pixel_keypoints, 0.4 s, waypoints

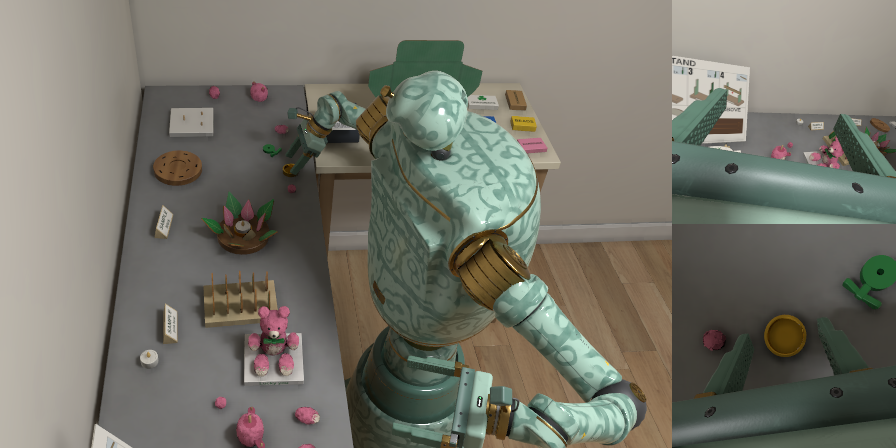R -124 -179 2094, -56 67 49, -22 -69 69, 66. L 110 262 1116, -97 -17 19, 25 -70 67, 110. Base. Camera 1363, 7 -72 -69

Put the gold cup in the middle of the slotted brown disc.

R477367505457427505451399505 L649779500 B500500500
